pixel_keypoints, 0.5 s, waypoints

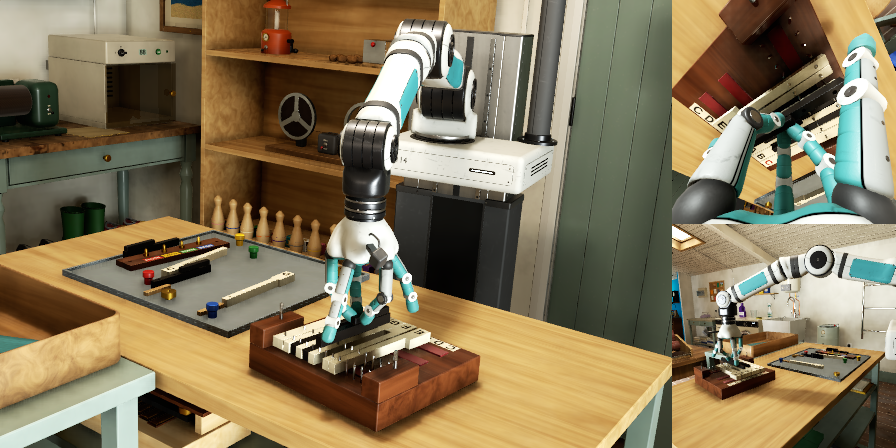R 35 133 1224, -4 96 27, -72 -21 66, 6, tips 0 -11 145, 100 -32 140, 6 9 146, -6 9 146, -89 -29 145. Base. Camera 1358, 5 -96 -26

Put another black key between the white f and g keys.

R527529502531649500515639504t500526480i501500500m488478482r512478482l500500500 B500500500
